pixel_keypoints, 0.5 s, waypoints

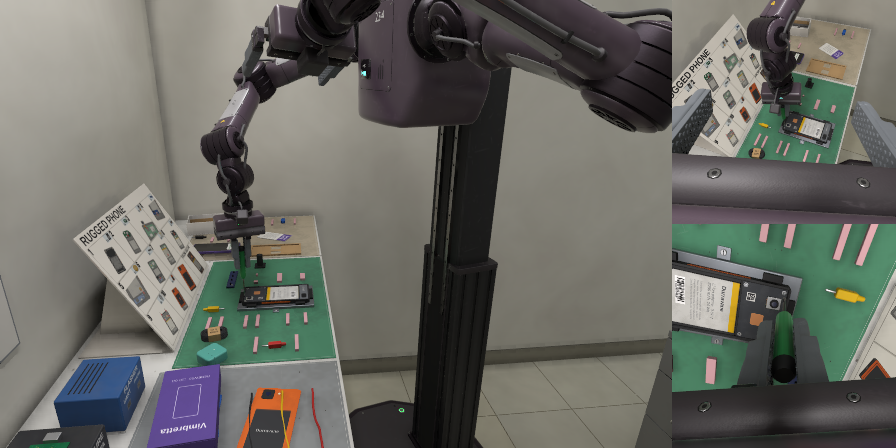R -225 93 1042, 0 94 34, -92 13 -38, 14. L -74 -232 662, -42 16 89, 90 -2 43, 110. Base. Camera 562, 0 -94 -34

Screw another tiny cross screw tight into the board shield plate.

R402492504410562502402564507 L481206500489280500409264500
